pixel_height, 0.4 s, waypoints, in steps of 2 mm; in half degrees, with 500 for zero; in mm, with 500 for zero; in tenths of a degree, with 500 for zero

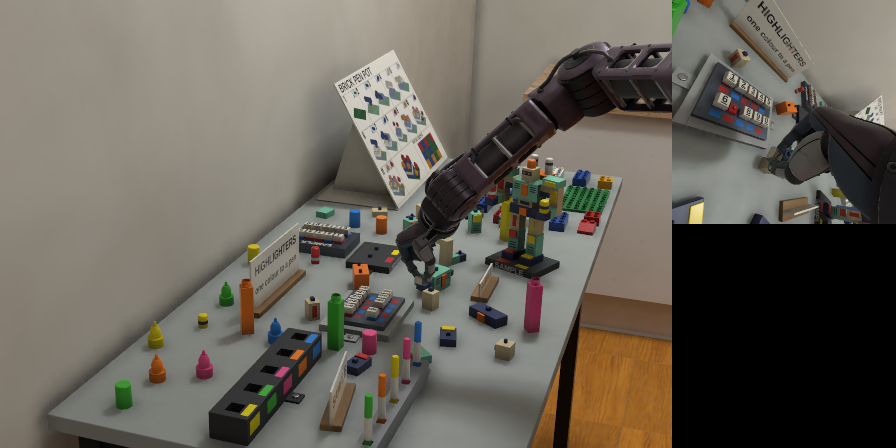R 145 658 1549, 22 96 19, -66 0 75, 6, tips 13 25 104, 13 50 105, 5 38 54, -8 36 48, -18 35 44. Base. Camera 1519, 0 35 94, 100 -1 0

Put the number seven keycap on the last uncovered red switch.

R379291419500448500494t501514496i502487495m500500499r500501499l500500499 B500500500
